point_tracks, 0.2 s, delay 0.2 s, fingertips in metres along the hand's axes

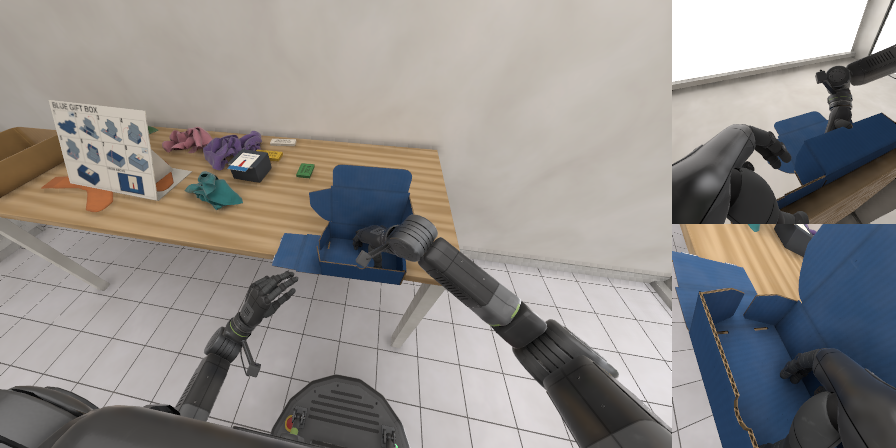R 89 94 643, 1 67 75, -47 -65 59, 79, tips 15 1 125, 23 93 126, 6 96 125, -10 41 65, -22 39 59. L -120 164 603, 72 -42 56, -14 70 70, 57, tips 15 -9 124, 24 -80 126, 6 -81 125, -10 -40 67, -21 -39 60. Base. Head 10 45. Camera 1358, -1 -67 -74
0: (370.9, 228.8, 0.554)
1: (376.3, 269.3, 0.614)
2: (357.0, 243.7, 0.672)
3 thumb: (0.015, 0.001, 0.125)
4 index: (0.023, 0.093, 0.126)
5 middle: (0.006, 0.096, 0.125)
6 ring: (-0.010, 0.041, 0.065)
7 little: (-0.022, 0.039, 0.059)
10: (248.6, 313.0, 0.536)
11: (290.3, 291.1, 0.630)
12: (290.3, 276.7, 0.576)
13 thumb: (0.015, -0.009, 0.124)
14 index: (0.024, -0.080, 0.126)
15 middle: (0.006, -0.081, 0.125)
16 ring: (-0.010, -0.040, 0.067)
17 little: (-0.021, -0.039, 0.060)
base: (0.000, 0.000, 0.000)
head: (0.168, 0.781)

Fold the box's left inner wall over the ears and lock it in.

0: (371.5, 234.0, 0.563)
1: (376.8, 273.6, 0.623)
2: (357.7, 247.9, 0.682)
5 middle: (0.006, 0.094, 0.125)
6 ring: (-0.010, 0.041, 0.064)
7 little: (-0.021, 0.039, 0.059)
10: (272.6, 325.0, 0.593)
11: (303.2, 292.8, 0.681)
12: (299.2, 283.1, 0.626)
13 thumb: (0.015, -0.014, 0.124)
14 index: (0.024, -0.079, 0.126)
15 middle: (0.006, -0.080, 0.125)
16 ring: (-0.010, -0.040, 0.066)
17 little: (-0.021, -0.038, 0.060)
head: (0.165, 0.780)
